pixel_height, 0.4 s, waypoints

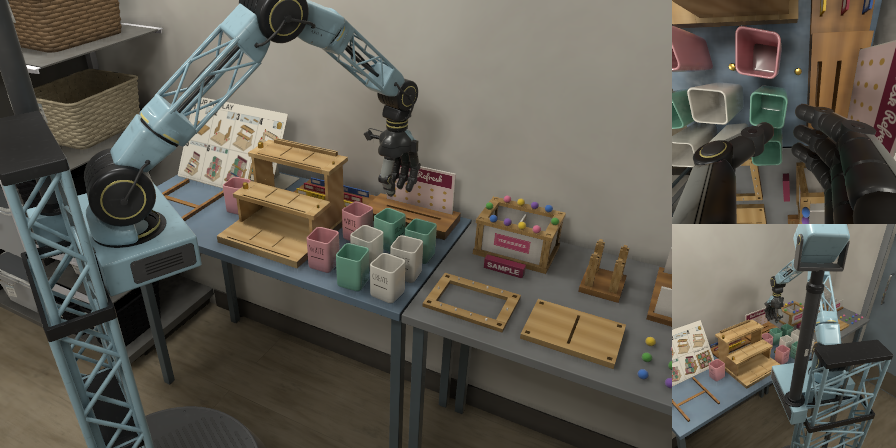R 145 832 1567, 0 100 0, 59 0 81, 25, tips 0 -26 176, 30 23 178, 0 23 178, -30 23 178. Base. Camera 1020, -2 52 85, 100 3 0

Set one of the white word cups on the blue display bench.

R396200137500510500500t500500500i500500500m500500500r500500501 B500500500
